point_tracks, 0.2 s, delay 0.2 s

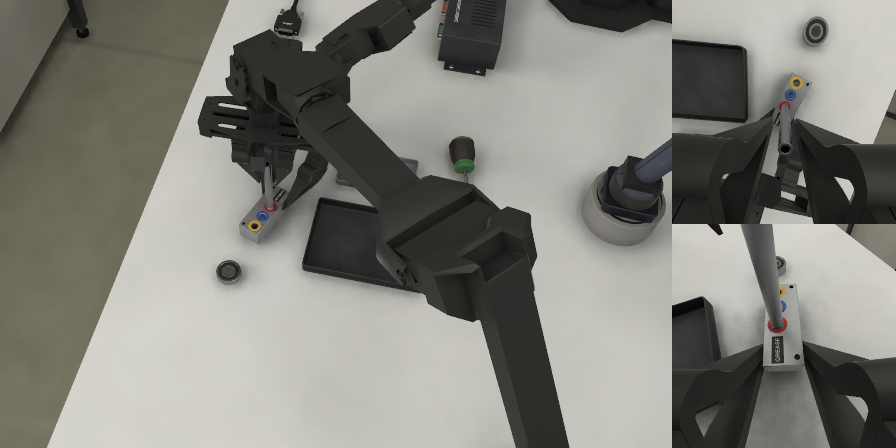R -78 -38 1043, -38 88 27, -85 -45 26, 29. L -84 -63 958, -3 54 84, -98 -16 7, 20. Camera 1777, 3 -54 -84
0: (310.4, 113.9, 1.010)
1: (292.8, 203.3, 1.036)
2: (262.6, 187.4, 1.049)
10: (262.9, 109.1, 0.857)
11: (252.1, 170.3, 0.959)
12: (283.3, 175.2, 0.957)

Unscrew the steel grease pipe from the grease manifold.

0: (310.3, 114.0, 1.010)
1: (291.2, 202.6, 1.037)
2: (264.0, 188.3, 1.048)
10: (262.6, 108.5, 0.856)
11: (259.7, 161.3, 0.966)
12: (274.9, 183.6, 0.948)
